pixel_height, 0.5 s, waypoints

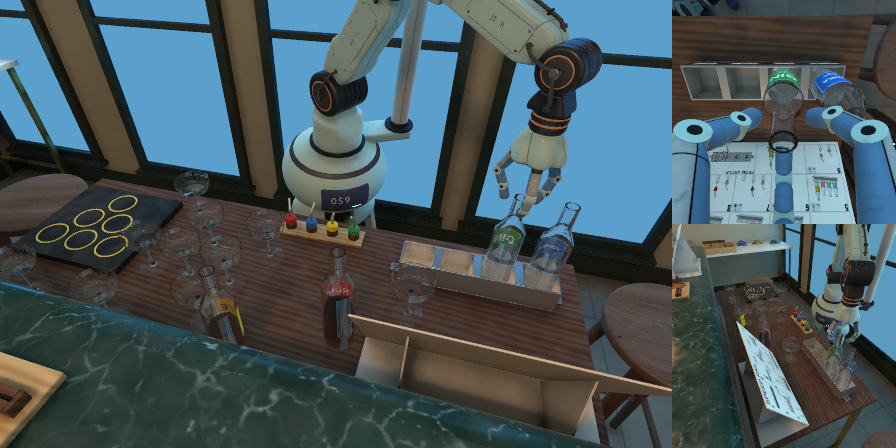R 352 467 621, 0 100 -1, 68 -1 -73, 48, tips 0 -32 146, 27 16 146, -29 16 147. Base. Camera 714, -1 64 76, 100 1 0

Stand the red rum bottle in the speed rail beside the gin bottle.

R499177316500493500502t500499500i501500500m499500500
